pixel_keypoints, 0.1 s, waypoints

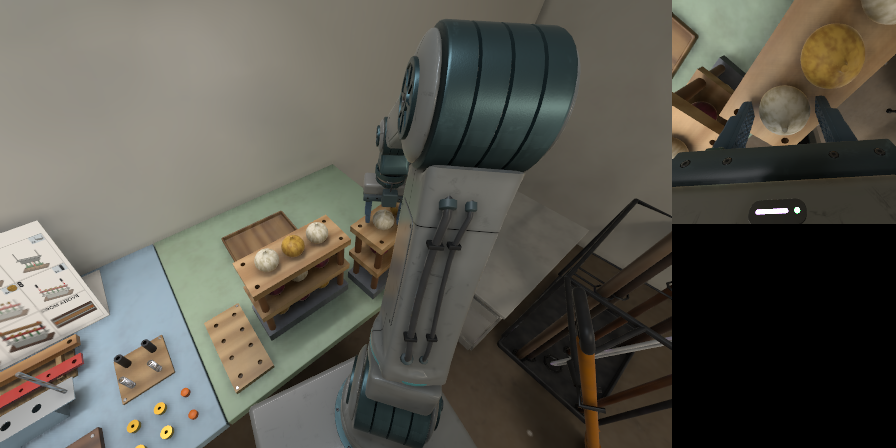R 118 -15 715, 0 69 73, 100 5 -5, 66. Base. Camera 771, 0 -68 -73

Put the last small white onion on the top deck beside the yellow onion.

R556411440530473448566476448 B500500500
